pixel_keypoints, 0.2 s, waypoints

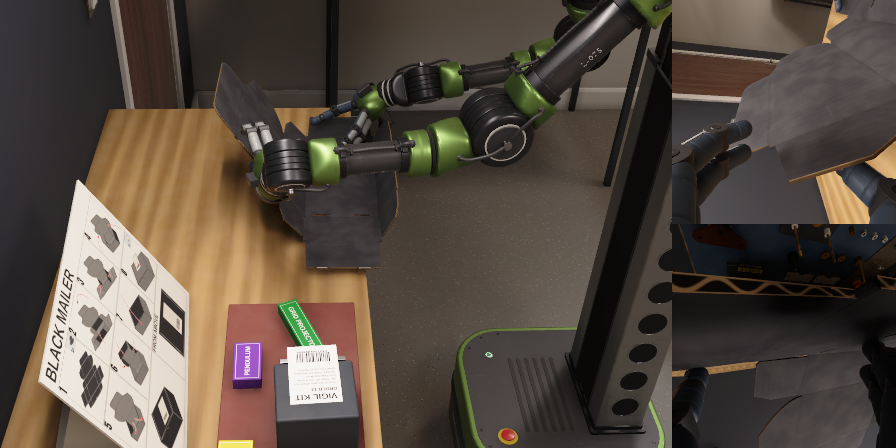R -13 -200 1950, -78 62 -2, 43 51 -74, 126, tips 0 -75 146, 12 74 147, -12 74 147. L -152 -138 1612, -34 -47 81, 3 86 51, 56, tips 0 38 145, 12 -35 147, -12 -35 147. Base. Camera 1974, 1 -78 -62

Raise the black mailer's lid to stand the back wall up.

R535320502481350504508394504t500502501i500497500m500500500 L456398480447392485444337490t500496500i500500500m500500500 B501500500
